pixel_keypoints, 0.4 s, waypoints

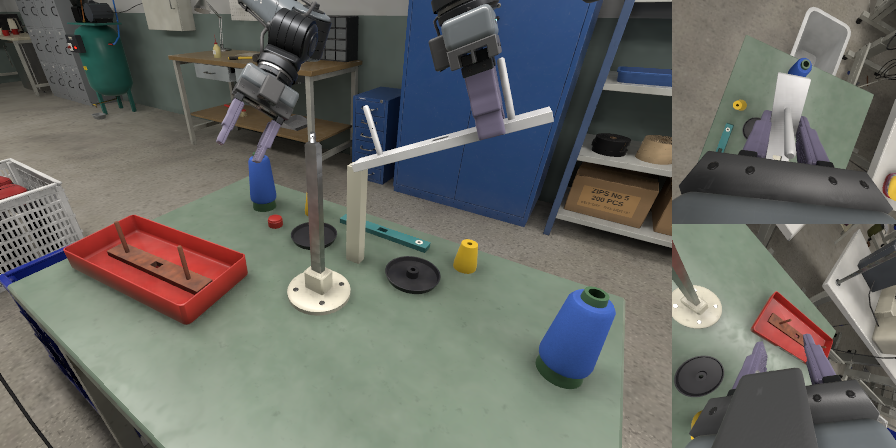R -157 -129 594, -41 91 -6, -81 -39 -44, 54. L 188 -122 435, 33 90 29, -41 41 -82, 35. Base. Camera 1171, -1 -85 -52

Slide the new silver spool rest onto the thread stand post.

R494300551482394478443362529 L576166475584338497595330475 B500500500
